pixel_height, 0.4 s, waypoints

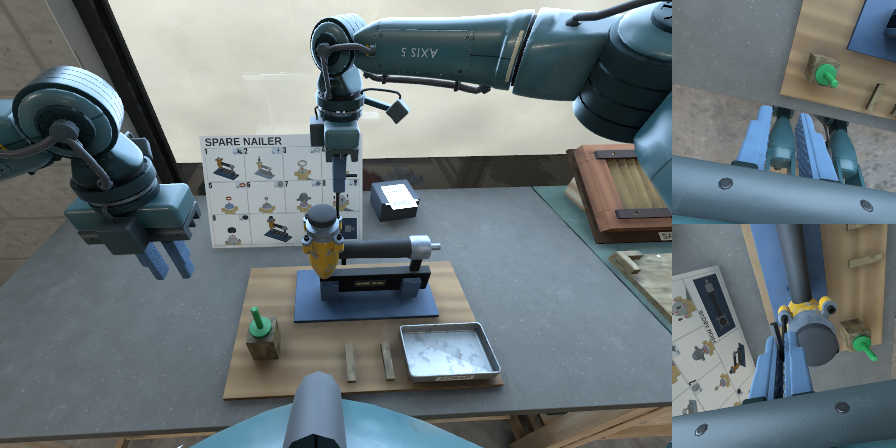R 5 284 418, -1 100 0, 6 0 -100, 4. L -219 302 243, 1 100 1, 100 -1 6, 24. Base. Head -3 42. Camera 592, 0 67 74, 100 0 0

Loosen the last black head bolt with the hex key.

R338182307500398500496 L172267290 B500500500
